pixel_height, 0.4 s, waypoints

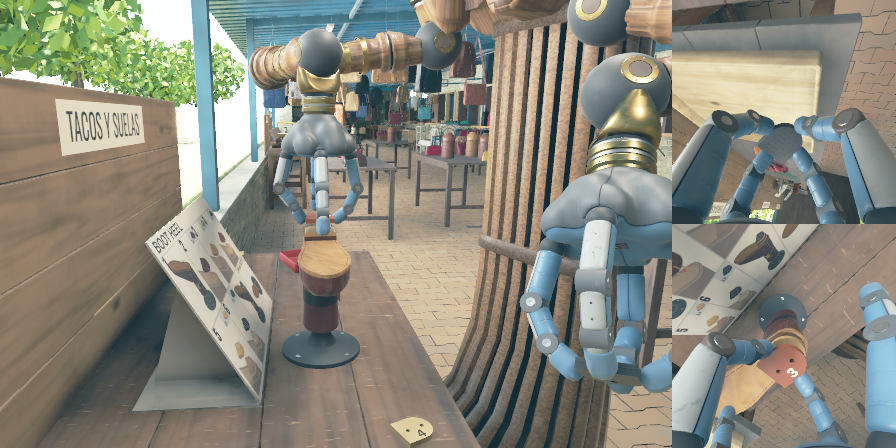R -31 173 860, 0 100 -3, 100 1 9, 45, tips 0 -32 178, 121 0 175, 0 33 178, -119 0 176. L 233 204 367, -24 81 -53, 62 55 55, 44, tips 0 31 178, 30 0 177, 0 -33 178, -29 0 178. Camera 433, 0 22 98, 100 0 0

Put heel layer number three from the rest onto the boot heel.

R318216257500500500485t500513494i501500500m500480491r503500501 L611364230500500500485t499488495i489497495m500525487r513498494
